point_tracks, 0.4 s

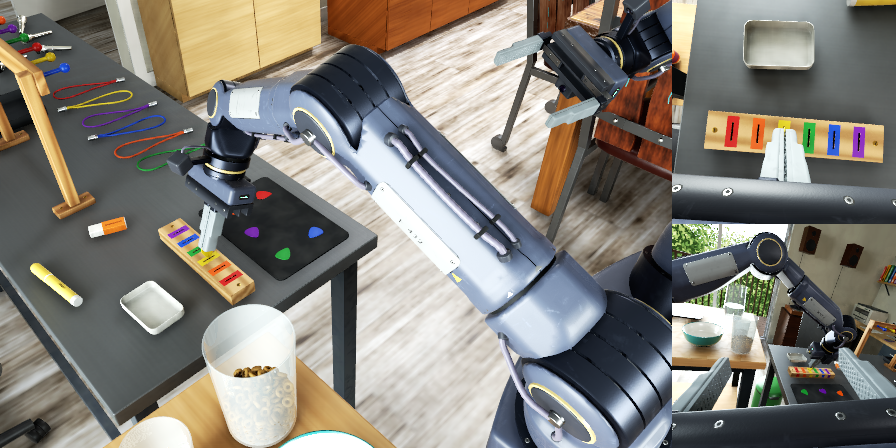R 261 -185 804, -89 36 -29, -46 -79 41, 110. L -201 28 937, -28 88 40, -69 -47 55, 0. Camera 691, -1 -75 -66
0: (595.7, 60.8, 0.838)
1: (557.6, 120.4, 0.777)
2: (500.9, 53.4, 0.830)
10: (222.4, 171.5, 0.890)
11: (203.5, 237.8, 0.943)
12: (210.9, 244.0, 0.931)

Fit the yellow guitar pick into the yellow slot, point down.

0: (595.7, 60.8, 0.838)
1: (557.5, 120.4, 0.777)
2: (500.9, 53.3, 0.830)
10: (222.5, 174.2, 0.893)
11: (203.7, 240.1, 0.946)
12: (210.9, 246.2, 0.935)
